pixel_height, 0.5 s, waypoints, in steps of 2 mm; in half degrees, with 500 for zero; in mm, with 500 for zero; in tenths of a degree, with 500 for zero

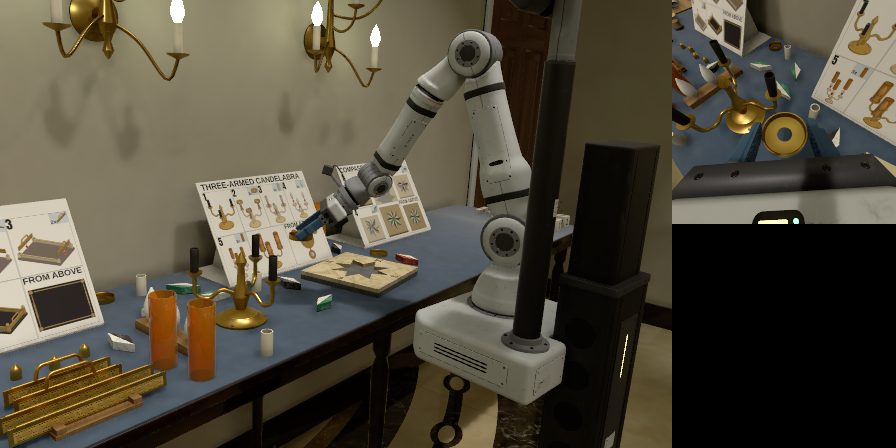R -70 367 1447, -78 62 -3, -5 -1 100, 59. Base. Camera 1333, 1 23 97, 100 -4 0

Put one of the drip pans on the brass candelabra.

R274236501500464501495 B500500500
